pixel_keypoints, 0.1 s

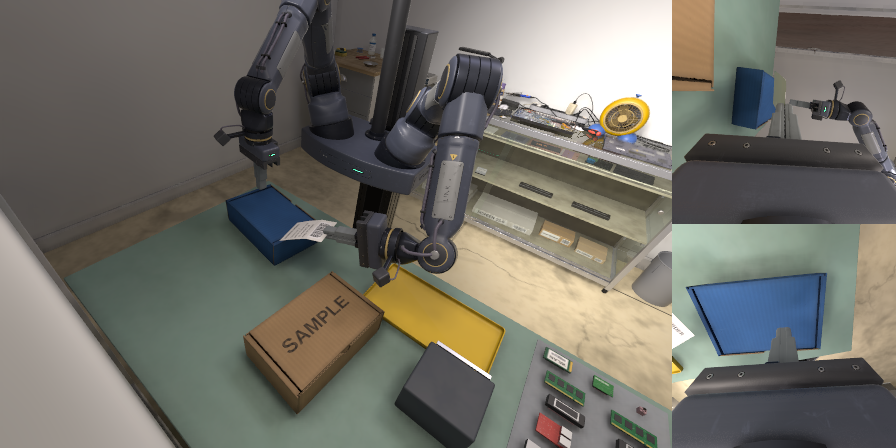R -196 -106 810, -10 77 63, -68 -51 52, 0. L -12 18 664, -90 -16 41, -10 -83 -55, 0. Base. Camera 1405, 10 -77 -63

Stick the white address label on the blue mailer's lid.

R422374500428442497422435502 L521516526475489545476500543 B500500500
